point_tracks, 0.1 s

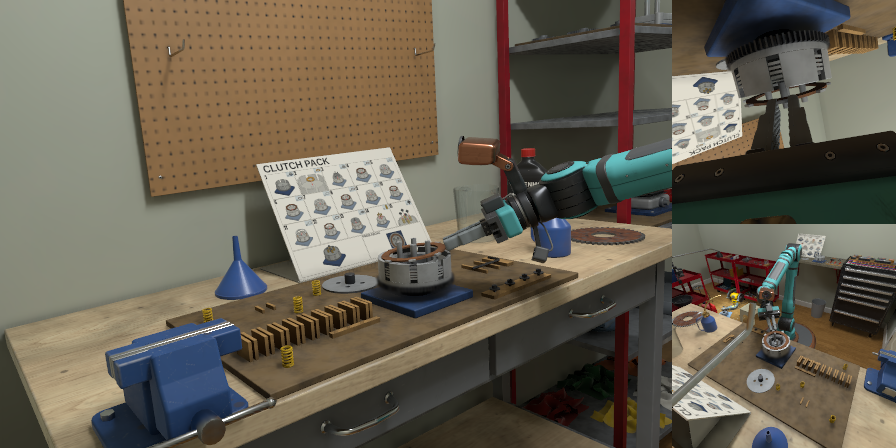R 211 33 1030, -88 41 23, -16 20 -97, 11. Camera 361, -8 -98 -19
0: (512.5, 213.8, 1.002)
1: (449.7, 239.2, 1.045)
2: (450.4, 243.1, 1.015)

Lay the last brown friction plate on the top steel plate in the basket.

0: (512.5, 217.3, 1.003)
1: (449.5, 241.6, 1.053)
2: (450.6, 247.4, 1.008)
